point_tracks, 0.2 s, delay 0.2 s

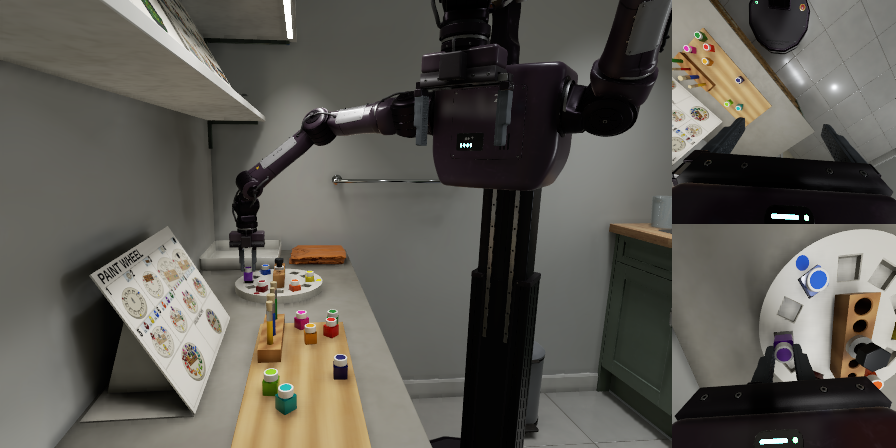R -292 144 1370, -1 98 18, 99 -1 10, 25. L 182 -128 612, -1 98 18, 78 12 -62, 110. Base. Camera 470, 1 -98 -18
0: (246.3, 230.9, 1.349)
1: (240.3, 266.4, 1.368)
2: (254.1, 266.2, 1.372)
10: (462.6, 51.1, 0.590)
11: (502.5, 136.2, 0.572)
12: (418.0, 137.1, 0.652)
base: (0.000, 0.000, 0.000)

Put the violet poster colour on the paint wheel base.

0: (246.3, 233.1, 1.351)
1: (244.2, 268.5, 1.371)
2: (250.4, 268.4, 1.373)
10: (462.6, 51.1, 0.590)
11: (502.5, 136.3, 0.572)
12: (418.0, 137.1, 0.652)
